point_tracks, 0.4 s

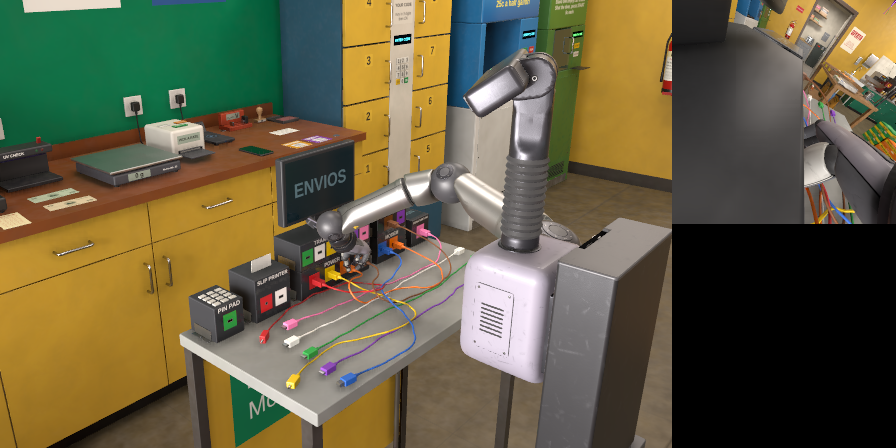R 40 108 1703, -14 77 62, 84 -24 49, 10, tips 9 30 104, 20 53 106, 4 52 106, -9 36 47. Base. Camera 1617, -1 -93 -36
0: (358.0, 229.5, 1.628)
1: (345.6, 267.0, 1.696)
2: (355.2, 263.7, 1.710)
3: (0.009, 0.030, 0.104)
4: (0.020, 0.053, 0.106)
5: (0.004, 0.052, 0.106)
6: (-0.009, 0.036, 0.047)
base: (0.000, 0.000, 0.000)

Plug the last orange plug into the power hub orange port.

0: (363.2, 231.0, 1.626)
1: (349.3, 267.2, 1.695)
2: (355.3, 264.8, 1.707)
3: (0.015, 0.047, 0.098)
4: (0.018, 0.040, 0.102)
5: (0.004, 0.040, 0.101)
